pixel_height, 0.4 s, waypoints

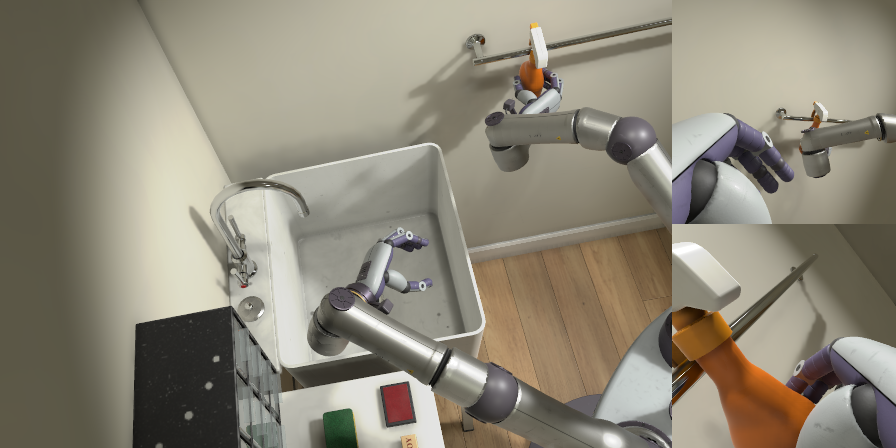R 257 1382 1219, -15 18 97, 99 -3 16, 44, tips 17 18 137, 25 79 138, 6 80 138, -14 79 134. L -38 1230 651, 74 62 25, 9 27 -96, 60, tips 17 -13 136, 26 -90 138, 6 -89 138, -15 -90 134. Camera 1864, -14 84 52, 99 16 0

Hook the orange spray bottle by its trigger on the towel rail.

R531081465495500499486t503525495i499486497m500493498r500496499 L421262634t500500500i500500500m500499500r500500500
